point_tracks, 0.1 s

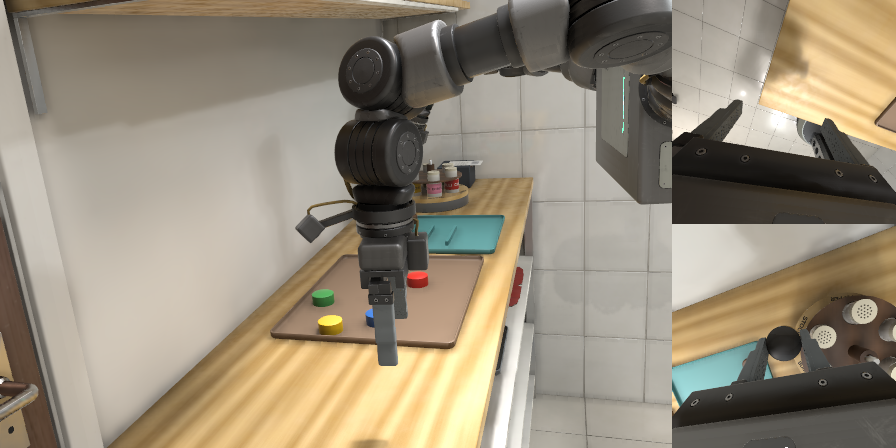R 199 -177 1898, -22 89 39, 42 -28 87, 44. L 67 123 746, 10 96 27, 19 -28 94, 110. Base. Camera 504, -10 -96 -27
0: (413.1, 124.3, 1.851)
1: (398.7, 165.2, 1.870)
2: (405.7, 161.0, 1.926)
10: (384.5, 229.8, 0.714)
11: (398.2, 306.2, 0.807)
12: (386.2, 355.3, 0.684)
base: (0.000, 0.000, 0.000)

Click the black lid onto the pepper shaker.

0: (416.3, 119.6, 1.900)
1: (402.6, 159.1, 1.926)
2: (409.1, 155.7, 1.972)
10: (384.3, 229.9, 0.714)
11: (398.1, 306.3, 0.807)
12: (386.0, 355.5, 0.684)
base: (0.000, 0.000, -0.001)
